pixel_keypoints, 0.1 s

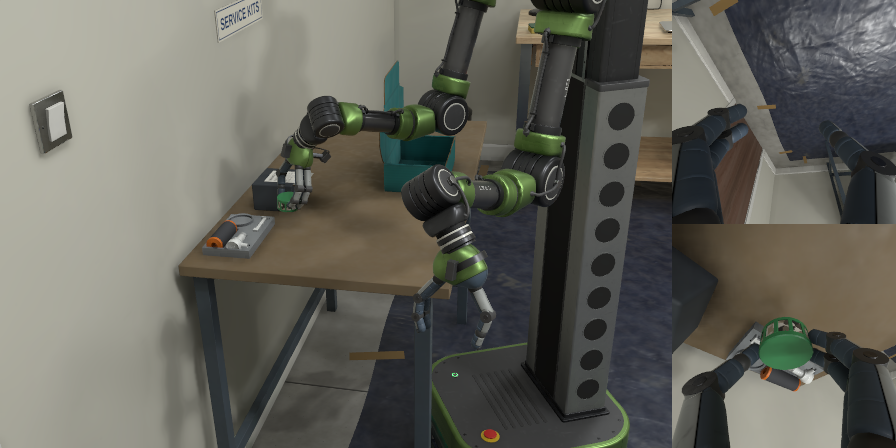R -116 -64 1814, -25 92 29, 54 38 -75, 49, tips 0 -32 145, 12 34 146, -12 33 146. L 191 179 1246, -10 96 27, 83 23 -51, 79, tips 0 48 146, 12 -48 147, -12 -48 147. Base. Camera 1596, -4 -90 -43

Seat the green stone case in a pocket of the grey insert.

R434387503419450501427462505t500513497i500489498m500490498 L623557500640673499585643501t500500500i500500500m500499500 B500500500
